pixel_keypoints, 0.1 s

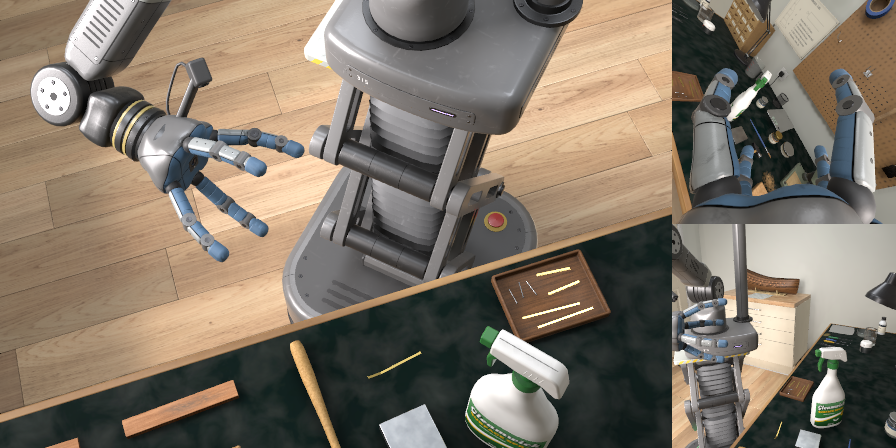R -81 -26 924, 85 49 -18, -52 76 -39, 122, tips 0 -68 124, 67 0 125, 0 67 125, -67 0 125. Camera 1155, -5 -47 -88

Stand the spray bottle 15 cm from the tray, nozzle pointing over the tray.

R351394476486412497418564485t500502499i500500499m500500499r500500499
